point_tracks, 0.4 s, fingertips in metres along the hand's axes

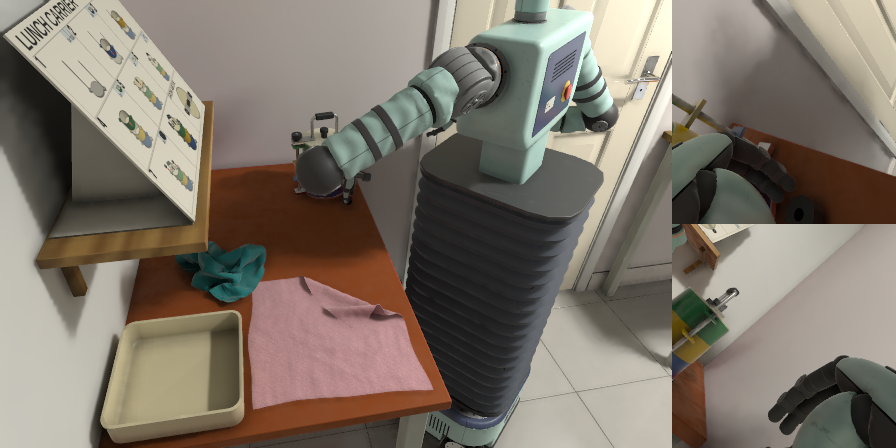R 278 -292 1467, -72 52 45, -69 -62 -38, 22, tips 13 22 105, 18 56 106, 4 56 105. L 34 -80 1331, -1 81 59, -21 58 -79, 37, tips 13 -15 105, 17 -64 105, 3 -64 105. Base. Camera 753, 1 -80 -59
0: (457.7, 103.8, 1.413)
1: (429.2, 133.1, 1.475)
2: (420.9, 123.8, 1.459)
3 thumb: (0.013, 0.022, 0.105)
4 index: (0.018, 0.056, 0.106)
5 middle: (0.004, 0.056, 0.105)
10: (348.3, 156.6, 1.260)
11: (345.1, 200.1, 1.309)
12: (349.0, 189.3, 1.354)
13 thumb: (0.013, -0.015, 0.105)
14 index: (0.017, -0.064, 0.105)
15 middle: (0.003, -0.064, 0.105)
base: (0.000, 0.000, 0.000)

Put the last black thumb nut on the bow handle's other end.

0: (457.7, 103.8, 1.413)
1: (429.2, 133.1, 1.475)
2: (421.0, 123.8, 1.459)
3 thumb: (0.012, 0.022, 0.105)
4 index: (0.017, 0.056, 0.105)
10: (348.5, 160.2, 1.267)
11: (345.3, 203.3, 1.316)
12: (349.2, 192.5, 1.361)
13 thumb: (0.013, -0.017, 0.105)
14 index: (0.017, -0.062, 0.105)
15 middle: (0.003, -0.063, 0.105)
